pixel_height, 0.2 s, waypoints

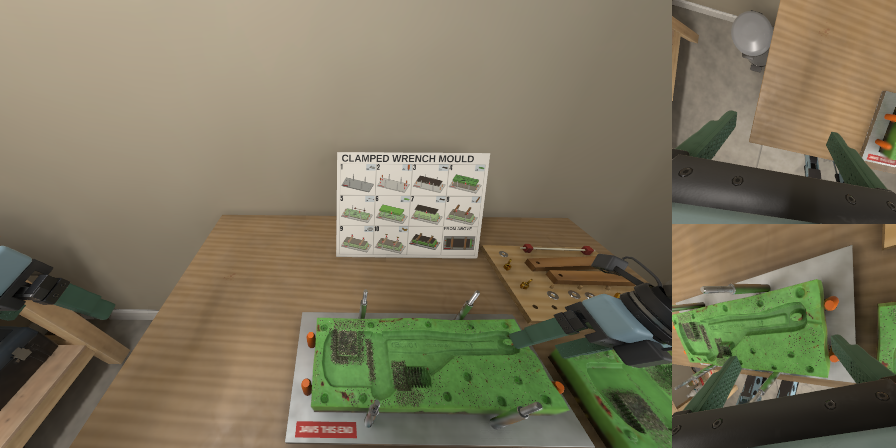R 339 383 151, -42 90 10, 91 42 3, 110. L -364 271 150, -1 98 22, 100 1 1, 110. Base. Head 0 40. Camera 512, 0 64 77, 100 0 0

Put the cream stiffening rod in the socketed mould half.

R544344129 L054308241 B503490500
